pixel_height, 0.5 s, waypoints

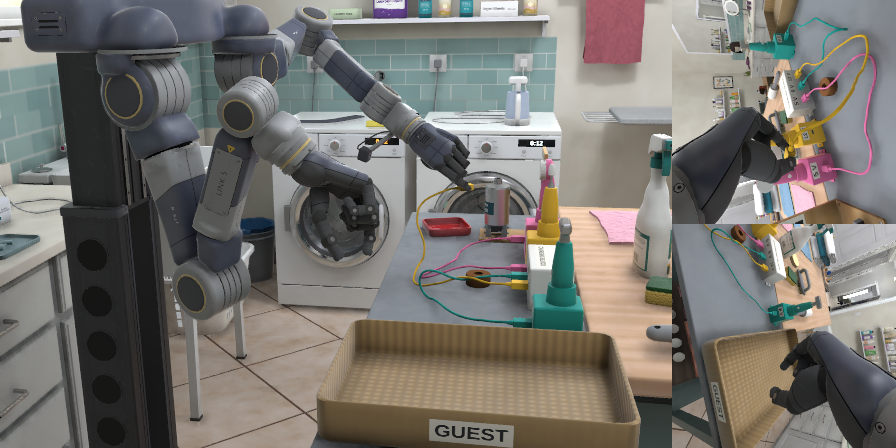R 15 323 1040, 18 91 -38, 90 0 43, 16, tips 15 25 124, 15 69 126, 7 44 74, -10 40 66, -21 39 60. L 246 354 1552, 70 70 16, -22 0 98, 2, tips 16 -35 125, 16 -58 126, 6 -45 63, -10 -43 56, -22 -42 51. Base. Camera 517, -1 27 96, 100 2 0

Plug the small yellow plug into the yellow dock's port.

R351247193500500500499t500500500i500500500m500500500r500500500l500500500 L486210119500542499498t501485495i502515495m500500500r500500500l501501501 B500500500
